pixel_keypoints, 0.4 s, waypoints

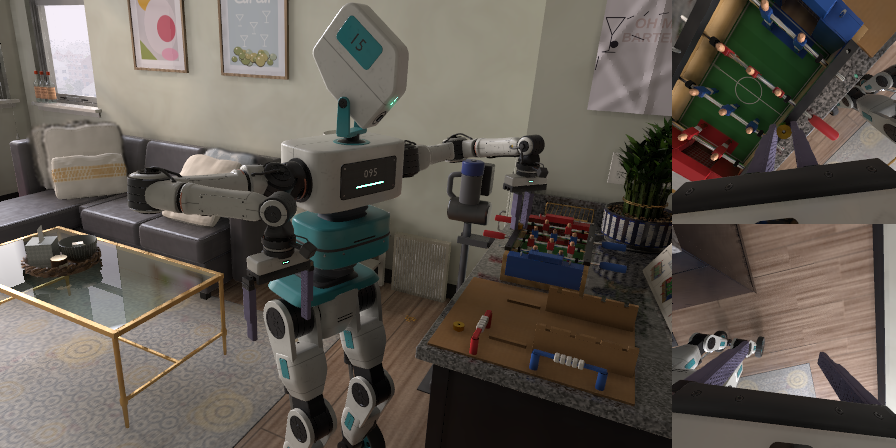R -121 214 1109, -2 94 34, -76 20 -62, 128. L 589 3 1650, -2 94 34, -95 9 -30, 25. Base. Camera 655, 2 -94 -34

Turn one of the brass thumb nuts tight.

R443570500 L686446500678499507683501493 B500500500
